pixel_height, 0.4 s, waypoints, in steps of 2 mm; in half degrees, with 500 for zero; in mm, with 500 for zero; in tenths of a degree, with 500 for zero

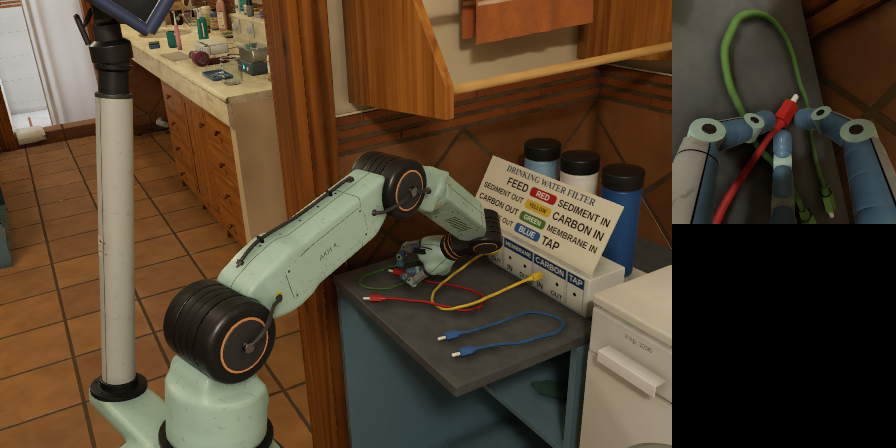R 110 748 1383, -60 60 53, 35 -40 85, 16, tips 0 -17 145, 17 10 146, -10 4 146. Base. Camera 1487, -3 41 91, 100 7 0

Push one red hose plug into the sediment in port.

R405271368501500501484t500513502i500500500m503499500 B500500500
